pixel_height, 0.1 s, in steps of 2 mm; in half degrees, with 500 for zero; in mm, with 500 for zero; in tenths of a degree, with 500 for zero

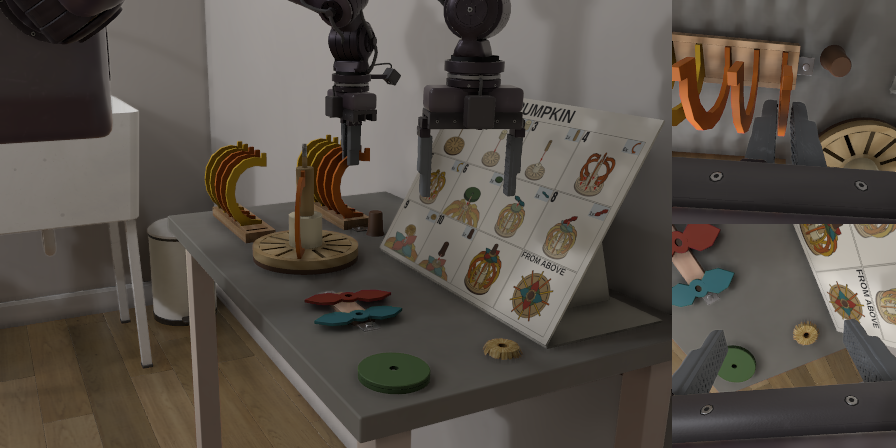R 162 204 885, -1 100 0, 100 1 7, 95. L 27 254 1329, 0 100 0, 43 0 -90, 11. Base. Camera 1146, 0 28 96, 100 0 0

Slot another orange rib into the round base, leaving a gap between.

R466185471 L349157446500500500490 B500500500
